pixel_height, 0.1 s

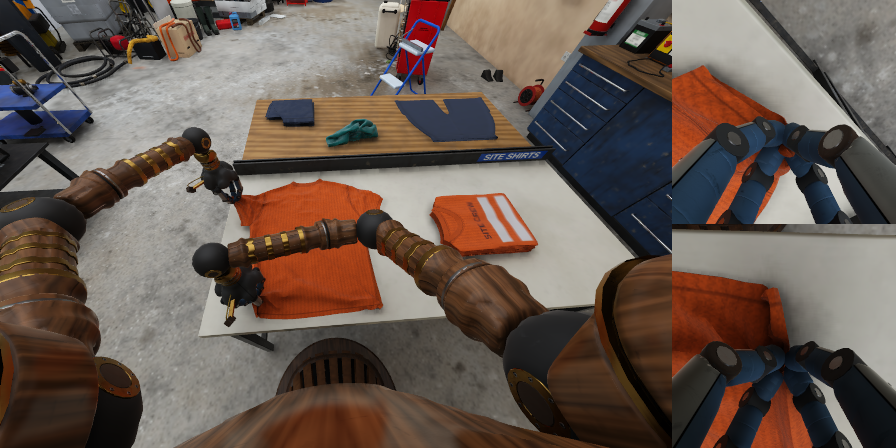R -278 765 233, 4 100 0, -78 3 63, 3, tips 0 -12 179, 12 2 180, 2 10 180, -14 -1 179. L -441 726 639, 3 100 0, -99 3 -11, 2, tips 0 9 180, 11 1 180, -1 -13 180, -15 -1 180. Base. Head -5 55. Camera 805, 0 82 57, 100 0 0

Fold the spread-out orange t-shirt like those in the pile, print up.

R253295049500500498497t500531477i453498460m498457462r544501465 L235194096500500497498t500467475i456499461m501545462r546501462 B500500500 E499500
